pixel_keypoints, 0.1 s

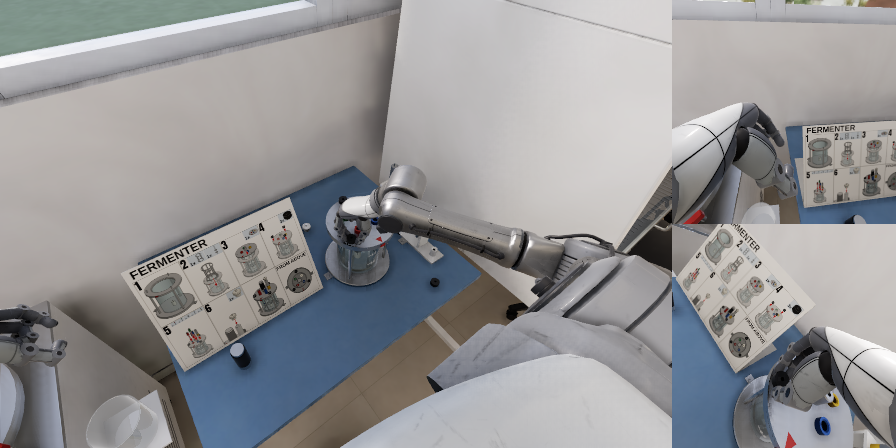R 43 35 841, 1 68 73, -86 -37 34, 19, tips 16 33 134, 26 69 135, 6 68 134, -11 46 61. L -439 174 508, 39 24 89, 72 52 -46, 18, tips 16 -27 122, 18 -75 123, 7 -47 80, -11 -43 71. Base. Head -34 48. Camera 1617, 0 -67 -75

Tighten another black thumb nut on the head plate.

R517469497517523499512513499t500515495i498492498m500494498 L126671499227674501220653497t500500500i500500500m500500500r500499500 B500500500 E500500
